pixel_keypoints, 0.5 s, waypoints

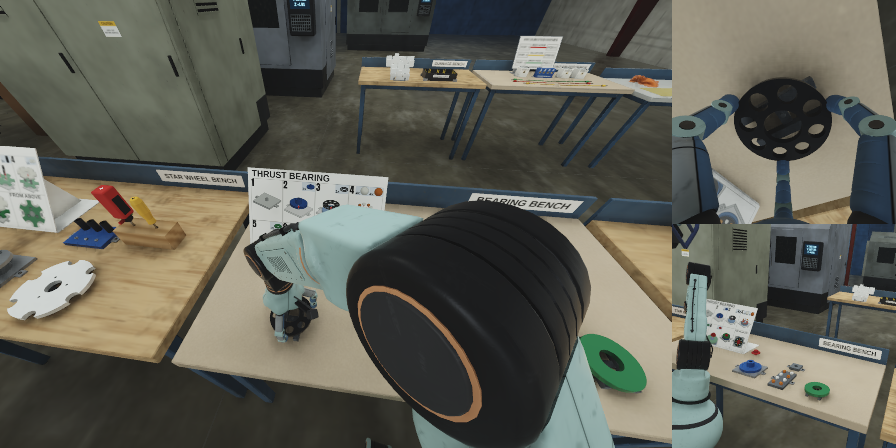R -121 234 605, 0 71 70, -92 27 -27, 105, tips 0 -63 147, 53 29 147, -51 28 147. Base. Camera 632, 0 -71 -70

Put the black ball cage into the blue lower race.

R484585437508618430464630461t500508501i486493500m514494500 B500500500
